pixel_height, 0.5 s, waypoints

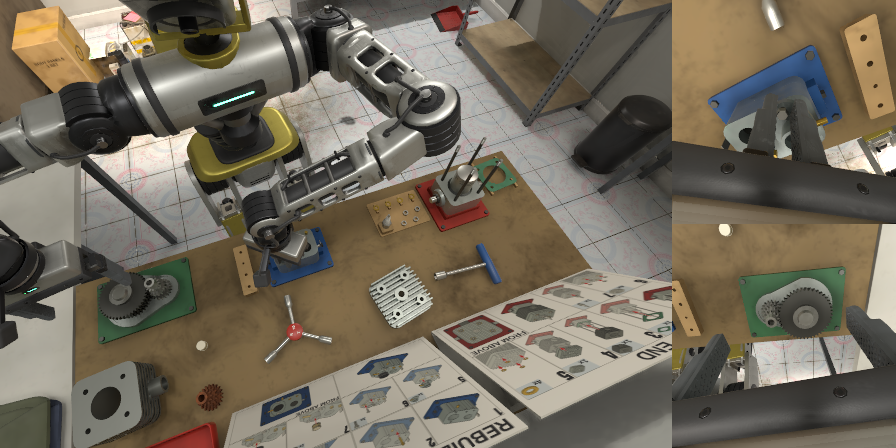R -409 511 132, 0 100 0, -88 0 -47, 110. L -116 651 244, 0 100 0, -94 0 35, 14. Base. Camera 736, 0 89 45, 100 1 0

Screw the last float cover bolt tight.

R085294225 L287258085500372500500 B500500500
